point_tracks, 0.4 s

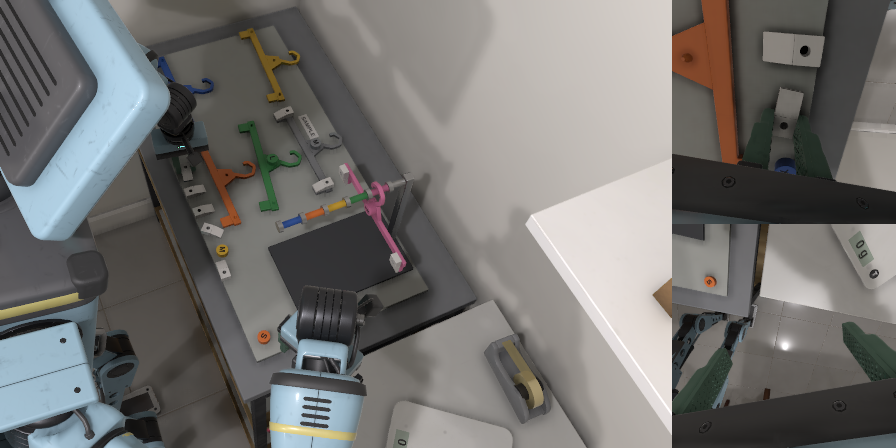R -29 220 1024, -9 51 86, 77 58 -27, 110. L -337 -129 1522, -7 50 86, -96 21 -21, 21. Base. Camera 2072, 8 -51 -86
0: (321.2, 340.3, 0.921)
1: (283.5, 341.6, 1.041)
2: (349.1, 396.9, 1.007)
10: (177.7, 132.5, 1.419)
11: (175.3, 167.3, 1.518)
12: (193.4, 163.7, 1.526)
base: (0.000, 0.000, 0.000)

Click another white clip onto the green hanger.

10: (177.7, 127.9, 1.404)
11: (180.0, 162.3, 1.505)
12: (189.0, 160.6, 1.509)
